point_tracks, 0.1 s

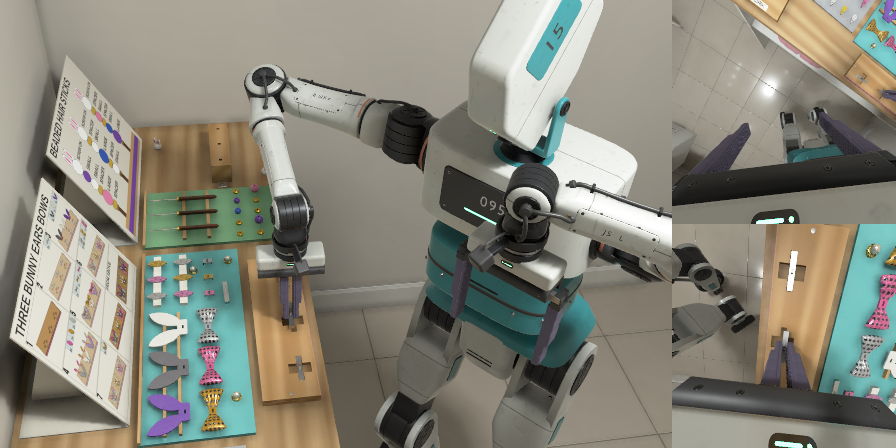R -93 177 1634, -3 76 64, -99 6 -13, 9. L 239 158 1186, -4 76 65, -77 -43 47, 128. Base. Camera 1235, 4 -76 -65
0: (289.4, 266.8, 1.557)
1: (296.5, 309.0, 1.636)
2: (282.4, 310.1, 1.632)
10: (510.9, 270.8, 1.108)
11: (454.4, 305.3, 1.220)
12: (540.9, 354.9, 1.151)
base: (0.000, 0.000, 0.000)

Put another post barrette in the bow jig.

0: (291.3, 266.8, 1.556)
1: (296.2, 309.2, 1.635)
2: (286.5, 310.0, 1.632)
10: (511.0, 270.9, 1.108)
11: (454.5, 305.4, 1.220)
12: (540.9, 355.0, 1.151)
